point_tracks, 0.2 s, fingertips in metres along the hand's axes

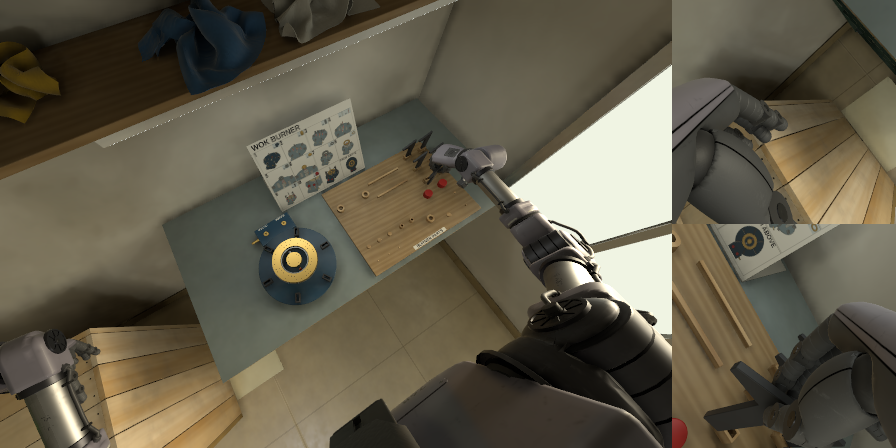R 379 -205 912, 18 16 97, -77 -59 24, 2, tips 15 38 124, 21 55 125, 5 54 125, -12 42 56, -28 39 51. L -577 346 564, 10 83 55, 56 41 -72, 96, tips 15 12 123, 26 -105 124, 5 -106 125, -16 -106 122, -40 -102 103. Base. Camera 943, 0 -36 -93
0: (444.6, 154.2, 0.796)
1: (439.0, 169.6, 0.910)
2: (433.9, 166.5, 0.915)
3 thumb: (0.015, 0.038, 0.124)
4 index: (0.021, 0.055, 0.125)
5 middle: (0.005, 0.054, 0.125)
6 ring: (-0.012, 0.042, 0.056)
7 little: (-0.028, 0.039, 0.051)
10: (45.3, 344.2, 0.497)
11: (79.8, 396.1, 0.522)
12: (88.9, 352.9, 0.605)
13 thumb: (0.015, 0.012, 0.123)
14 index: (0.026, -0.105, 0.124)
15 middle: (0.005, -0.106, 0.125)
16 ring: (-0.016, -0.106, 0.122)
17 little: (-0.040, -0.102, 0.103)
base: (0.000, 0.000, 0.000)

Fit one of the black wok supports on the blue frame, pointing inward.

0: (447.7, 165.1, 0.766)
1: (438.5, 177.7, 0.883)
2: (432.8, 176.1, 0.886)
3 thumb: (0.019, 0.067, 0.109)
4 index: (0.020, 0.040, 0.118)
5 middle: (0.005, 0.038, 0.117)
7 little: (-0.027, 0.039, 0.052)
10: (45.6, 344.0, 0.497)
11: (80.0, 396.0, 0.522)
12: (89.1, 352.8, 0.606)
